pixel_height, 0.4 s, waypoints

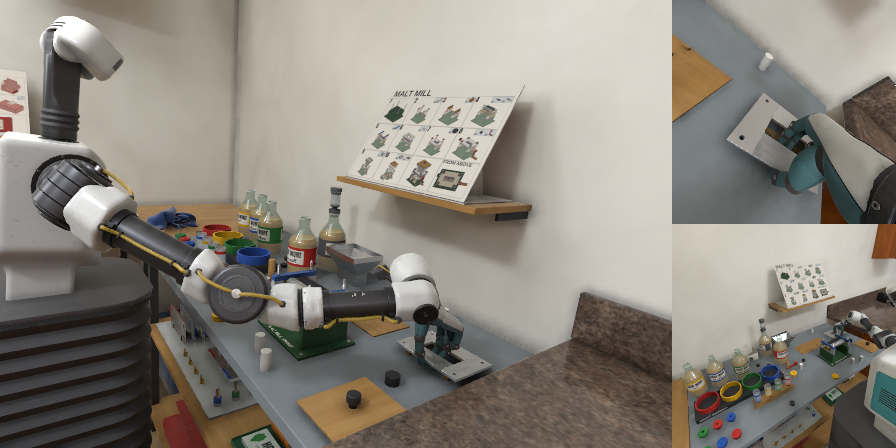R 238 447 807, 0 100 0, 82 0 57, 37, tips 15 21 124, 24 73 126, 6 73 125, -10 40 66, -21 39 59. Base. Camera 471, 2 22 98, 100 -8 0

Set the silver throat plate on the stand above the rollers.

R430353028500500500483t501521495i499488497m500490497r500500496l501500496 B500500500
